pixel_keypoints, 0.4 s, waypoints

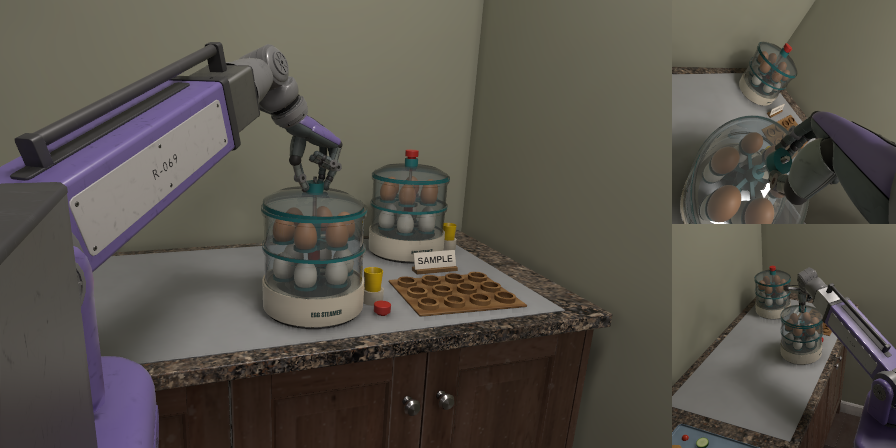R -40 -76 950, -1 97 26, 80 -15 58, 25, tips 15 27 121, 24 67 123, 6 67 123, -8 29 65, -17 31 57. Base. Camera 440, 3 -96 -27

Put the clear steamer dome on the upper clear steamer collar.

R479342499472440503486437494t501515496i498490498m499493498r499500498l501500501 B500500500
